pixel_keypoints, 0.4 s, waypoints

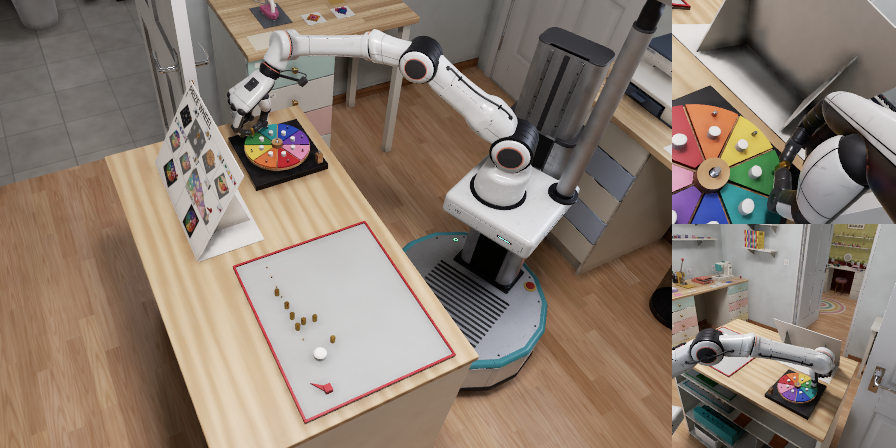R -266 -281 1822, -11 68 72, -77 40 -50, 0, tips 24 51 154, 26 78 156, 9 64 89, -14 61 80, -31 59 72. Base. Camera 1267, 5 -66 -75

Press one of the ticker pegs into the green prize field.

R414319503418365504411370502t502511495i502489494m500500500r500500500l501500500
